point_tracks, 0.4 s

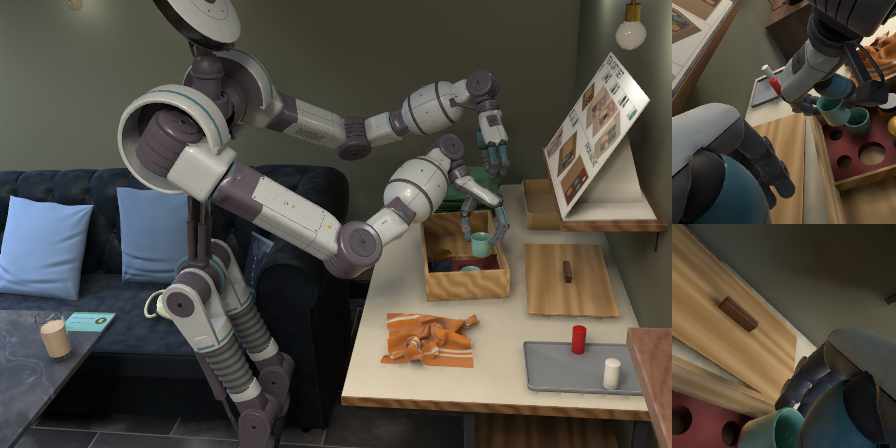R 397 36 1837, -6 99 13, 90 11 -43, 47, tips 21 25 153, 30 92 155, 6 93 154. L 459 -161 1987, 9 89 44, -20 -42 89, 30, tips 21 -33 153, 30 -83 155, 6 -83 155. Base. Camera 1025, -9 -89 -44
0: (484.2, 192.3, 1.821)
1: (468.4, 234.6, 1.851)
2: (492.7, 237.5, 1.823)
3: (0.021, 0.025, 0.153)
4: (0.030, 0.092, 0.155)
5: (0.006, 0.093, 0.154)
10: (490.5, 129.8, 1.934)
11: (486.8, 165.7, 2.009)
12: (493.6, 171.5, 1.965)
13: (0.021, -0.033, 0.153)
14: (0.030, -0.083, 0.155)
15: (0.006, -0.083, 0.155)
base: (0.000, 0.000, 0.000)

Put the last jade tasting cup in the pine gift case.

0: (472.5, 186.9, 1.873)
1: (459.2, 228.0, 1.903)
2: (476.9, 230.7, 1.878)
3: (0.023, 0.038, 0.151)
4: (0.030, 0.083, 0.153)
5: (0.005, 0.088, 0.153)
10: (490.5, 130.0, 1.934)
11: (486.8, 165.9, 2.009)
12: (493.6, 171.7, 1.965)
14: (0.030, -0.084, 0.155)
15: (0.006, -0.083, 0.154)
